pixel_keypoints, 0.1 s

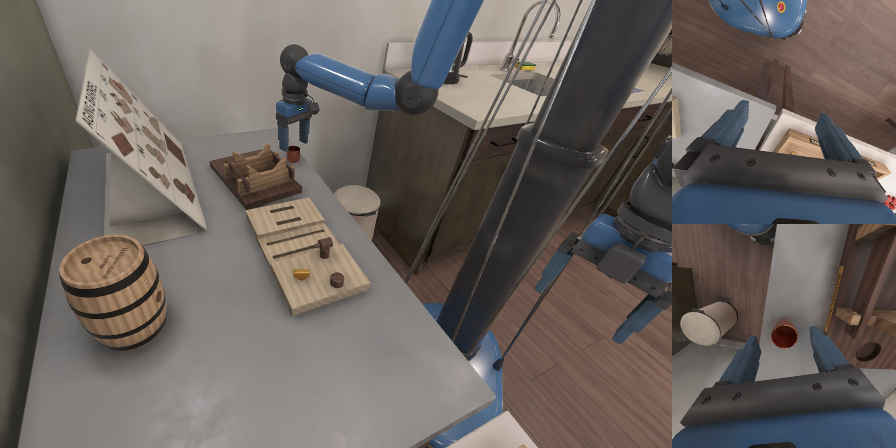R -123 -240 1004, -9 77 63, -65 44 -62, 70. L 343 114 476, -18 81 56, 66 52 -54, 94. Base. Camera 515, 9 -77 -63

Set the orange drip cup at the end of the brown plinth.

R458319504 L800519500 B500500500
